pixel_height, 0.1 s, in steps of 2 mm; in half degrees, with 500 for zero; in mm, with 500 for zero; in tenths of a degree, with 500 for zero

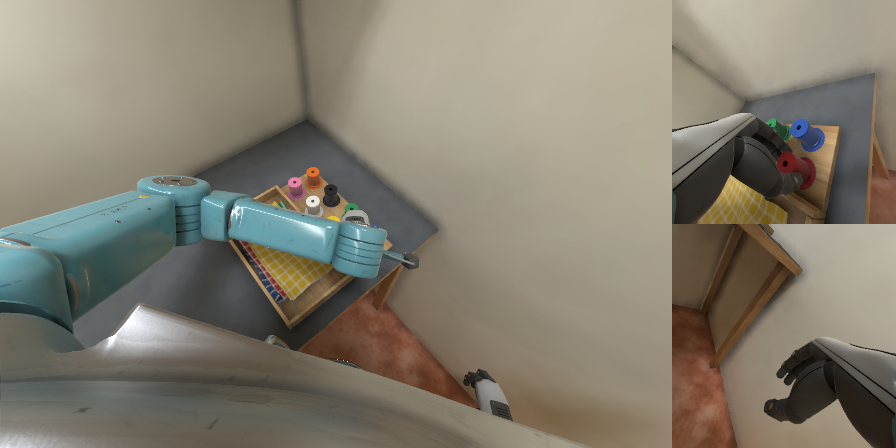R 296 703 -9, 3 100 9, 28 -10 96, 34, tips 15 22 125, 21 71 125, 4 71 126. L 43 529 274, 0 100 0, 4 0 -100, 27, tips 16 -25 124, 21 -67 125, 4 -67 125. Base. Camera 1365, 0 85 53, 100 0 0

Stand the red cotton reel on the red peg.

R469395331500500500499t500500500i500500500m500500500 L355245418500500500485t501491498i500506498m500504499 B500500500
